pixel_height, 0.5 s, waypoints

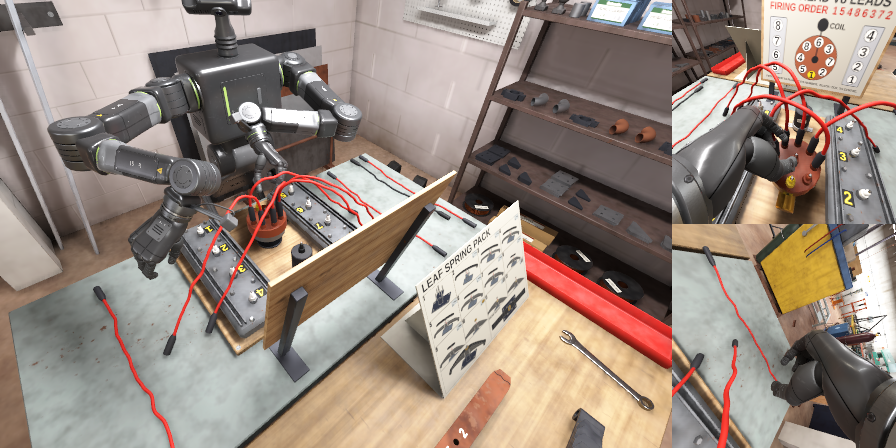R -346 552 435, -30 94 17, -48 0 -88, 17, tips 15 24 124, 15 69 125, 6 43 74, -10 40 66, -21 39 60. L -173 567 735, -17 77 -61, -96 2 29, 15, tips 15 -25 124, 15 -68 125, 7 -43 72, -10 -41 64, -22 -40 58. Base. Camera 764, 3 68 73, 100 -5 0

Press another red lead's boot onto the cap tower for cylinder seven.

R163265212500500500499t500499500i500500500m500500500r500500499l500500499 L305168220524486502503t499500500i500497500m500499502r500500501l501500501 B500500501
